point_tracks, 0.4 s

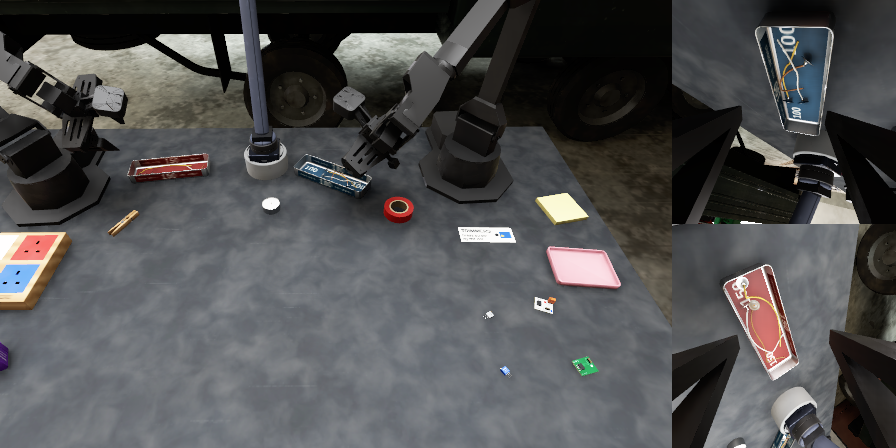R -459 -188 836, 21 23 95, 5 -97 22, 60. L 44 -136 842, -34 17 93, -63 69 -35, 55. Camera 614, 0 -68 -73
0: (68.2, 104.2, 0.722)
1: (113.4, 151.2, 0.827)
2: (120.0, 116.1, 0.845)
10: (381.3, 137.8, 0.730)
11: (344.9, 170.0, 0.828)
12: (366.6, 147.3, 0.855)

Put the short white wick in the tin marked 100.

0: (68.3, 104.3, 0.722)
1: (113.4, 151.2, 0.828)
2: (120.0, 116.2, 0.845)
10: (403.1, 133.6, 0.690)
11: (361.4, 168.8, 0.786)
12: (385.0, 143.8, 0.815)
